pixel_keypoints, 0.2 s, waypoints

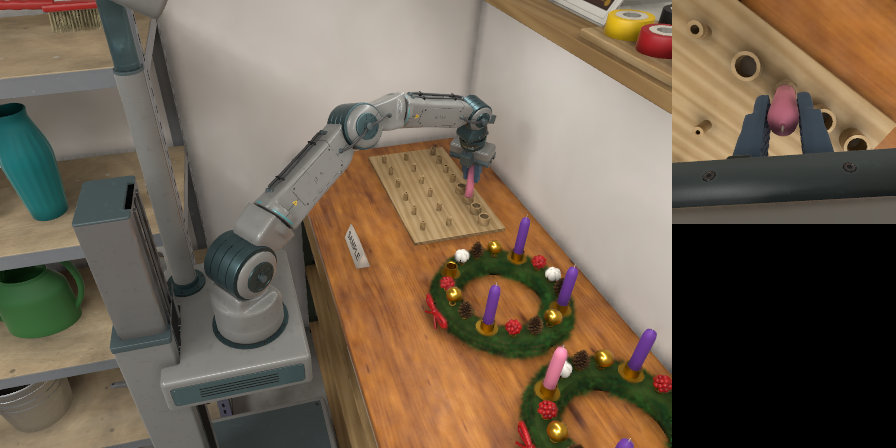R 380 -134 1483, 17 64 75, 81 35 -48, 21. Base. Camera 909, -2 -79 -61

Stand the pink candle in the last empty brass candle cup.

R636368488630414488640420491 B500500500
